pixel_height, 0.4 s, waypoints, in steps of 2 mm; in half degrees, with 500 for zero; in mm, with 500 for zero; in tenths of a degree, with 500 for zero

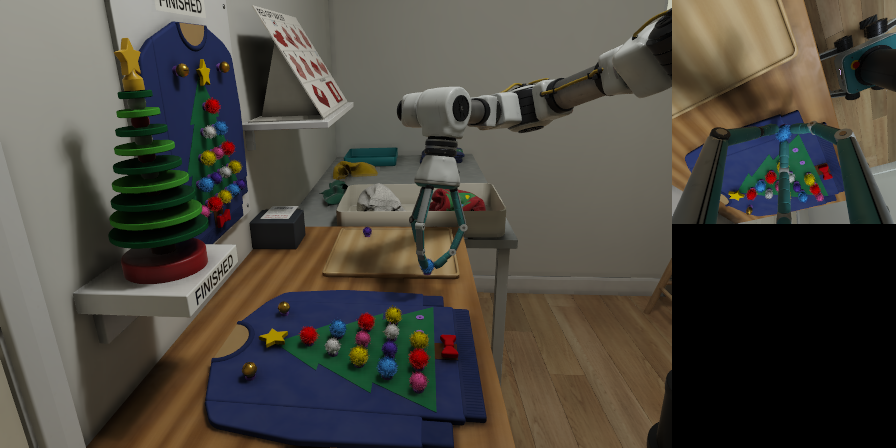R 157 382 862, -14 97 -21, 45 -13 -88, 19, tips 0 -16 199, 14 9 199, -14 8 199. Base. Camera 1281, -2 32 95, 100 6 0

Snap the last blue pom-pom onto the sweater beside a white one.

R420288449500509500485t500507498i489495496m510494496 B500500500
